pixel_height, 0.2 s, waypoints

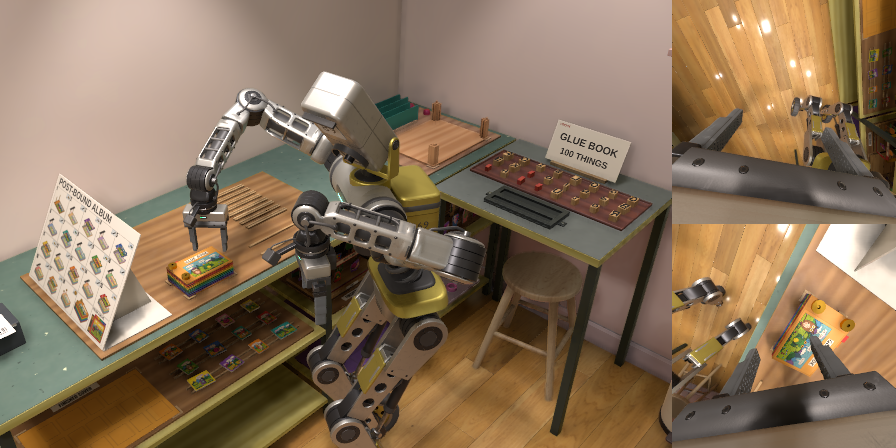R -354 1034 1521, 0 100 0, -100 0 5, 70. L -54 856 1065, 0 100 0, -25 0 97, 110. Base. Camera 1185, -1 54 84, 100 1 0

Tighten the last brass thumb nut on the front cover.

done
